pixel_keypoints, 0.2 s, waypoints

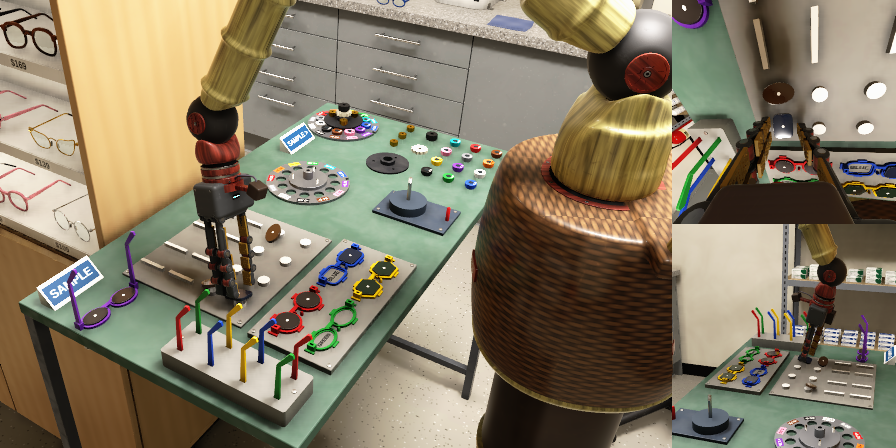R -171 95 1148, 10 95 29, 57 -30 77, 42. Base. Camera 754, 3 -83 -55

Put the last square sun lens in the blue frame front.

R391490502389598502413578502 B500500500
